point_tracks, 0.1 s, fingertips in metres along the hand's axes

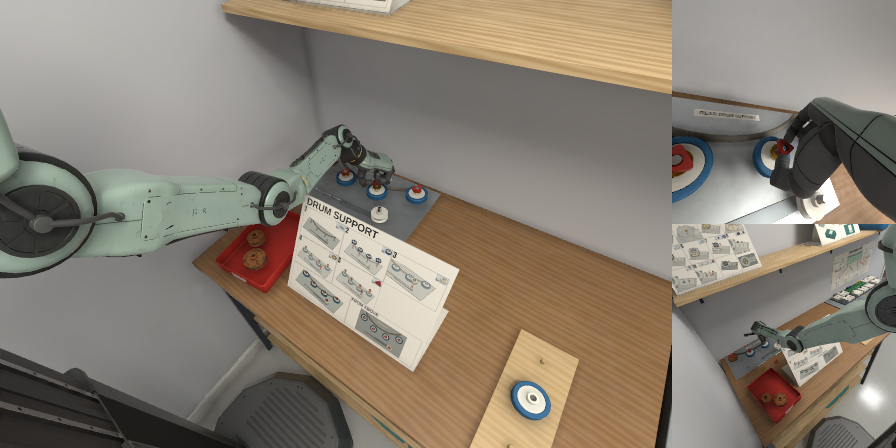R 139 -136 1129, 10 65 76, 96 -27 11, 12, tips 22 35 128, 24 77 131, 8 54 78, -13 50 69. Base. Camera 855, -10 -64 -76
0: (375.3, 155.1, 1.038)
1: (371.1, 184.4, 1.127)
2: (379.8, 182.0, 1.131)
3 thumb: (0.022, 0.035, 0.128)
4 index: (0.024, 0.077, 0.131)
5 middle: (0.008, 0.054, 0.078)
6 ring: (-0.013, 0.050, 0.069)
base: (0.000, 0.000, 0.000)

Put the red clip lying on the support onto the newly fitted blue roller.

0: (375.1, 156.1, 1.040)
1: (372.6, 184.8, 1.129)
2: (378.1, 183.3, 1.132)
3 thumb: (0.022, 0.036, 0.127)
4 index: (0.024, 0.073, 0.129)
5 middle: (0.008, 0.053, 0.078)
6 ring: (-0.013, 0.050, 0.070)
